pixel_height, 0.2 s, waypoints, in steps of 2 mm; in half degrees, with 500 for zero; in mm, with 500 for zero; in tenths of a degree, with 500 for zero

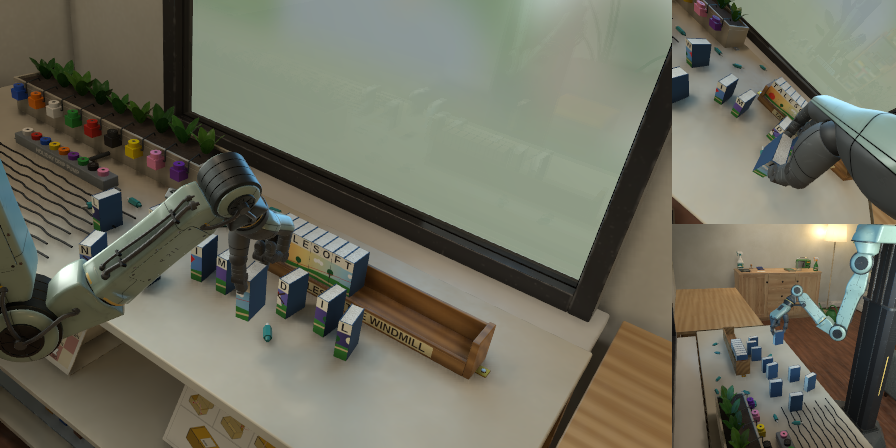R -58 663 908, 0 100 0, 41 0 91, 32, tips 19 21 149, 19 92 150, 8 52 79, -14 49 70. Base. Camera 1591, 6 52 85, 99 -12 0

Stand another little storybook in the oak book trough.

R279255475501504501485t501510499i502489499m500501498r500501498 B500500500
